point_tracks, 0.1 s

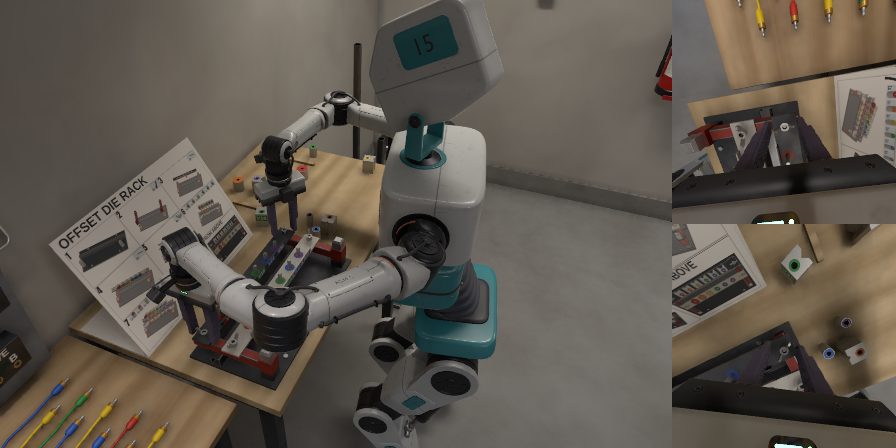R -145 14 1447, 1 77 63, 85 -34 41, 48. L -299 244 1168, 1 78 63, -91 -26 34, 48. Base. Camera 1004, -1 -77 -63
0: (279.9, 193.5, 1.370)
1: (272.4, 232.4, 1.433)
2: (293.8, 224.0, 1.460)
10: (193.3, 294.1, 1.093)
11: (190.9, 325.8, 1.180)
12: (215.7, 335.7, 1.157)
base: (0.000, 0.000, 0.000)

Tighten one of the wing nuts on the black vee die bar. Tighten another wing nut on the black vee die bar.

0: (279.9, 193.2, 1.370)
1: (273.8, 233.5, 1.427)
2: (292.2, 222.4, 1.464)
10: (192.8, 293.9, 1.093)
11: (187.5, 331.2, 1.168)
12: (217.9, 329.6, 1.170)
